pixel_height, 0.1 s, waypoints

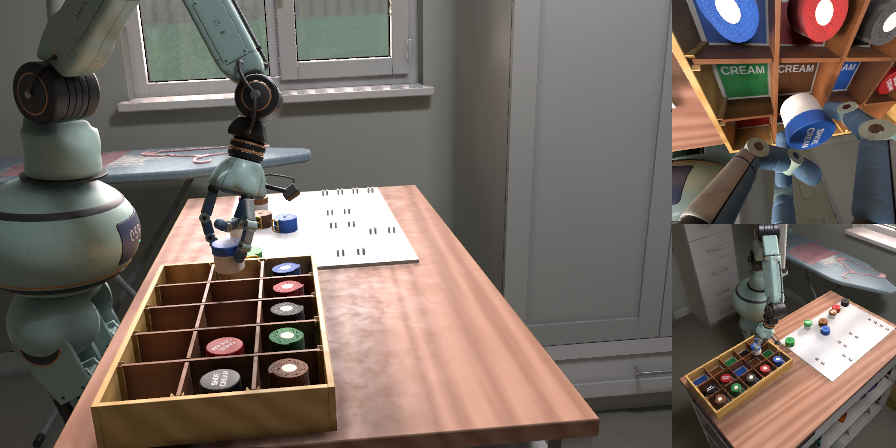R -204 355 1027, -29 92 -25, -35 -35 -87, 45, tips 0 28 103, 50 29 147, -6 3 145. Base. Camera 475, -1 30 95, 100 4 0

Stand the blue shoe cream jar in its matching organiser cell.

R220271111498507500485t500500500i488494500m511504495 B500500500
